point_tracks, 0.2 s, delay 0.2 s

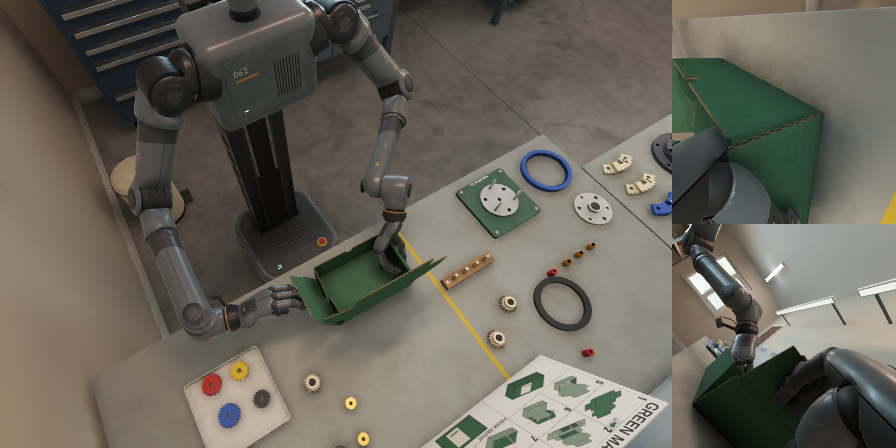R -117 207 976, 74 24 63, 60 -64 -47, 52, tips 17 13 124, 27 81 125, 6 82 125, -16 81 121. L 182 115 1076, 55 81 23, 83 -55 -5, 12, tips 16 -35 122, 25 -64 124, 6 -62 124, -14 -60 121. Base. Camera 1892, 2 -47 -88
0: (249.2, 297.4, 0.901)
1: (282.5, 310.0, 0.993)
2: (297.8, 294.9, 0.959)
3: (0.017, 0.013, 0.124)
4: (0.027, 0.081, 0.125)
5: (0.006, 0.082, 0.125)
6: (-0.016, 0.081, 0.121)
10: (376.5, 229.5, 1.049)
11: (403.0, 260.1, 1.075)
12: (393.7, 266.1, 1.077)
13: (0.016, -0.035, 0.122)
14: (0.025, -0.064, 0.124)
15: (0.006, -0.062, 0.124)
16: (-0.014, -0.060, 0.121)
base: (0.000, 0.000, 0.000)

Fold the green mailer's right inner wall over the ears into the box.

0: (259.4, 305.8, 0.888)
1: (294.3, 316.3, 0.979)
2: (309.3, 301.3, 0.940)
3: (0.017, 0.012, 0.124)
4: (0.027, 0.081, 0.124)
5: (0.006, 0.083, 0.125)
6: (-0.015, 0.082, 0.121)
10: (375.9, 231.1, 1.055)
11: (402.5, 261.4, 1.080)
12: (393.7, 267.2, 1.082)
13: (0.017, -0.037, 0.122)
15: (0.006, -0.062, 0.123)
16: (-0.014, -0.061, 0.121)
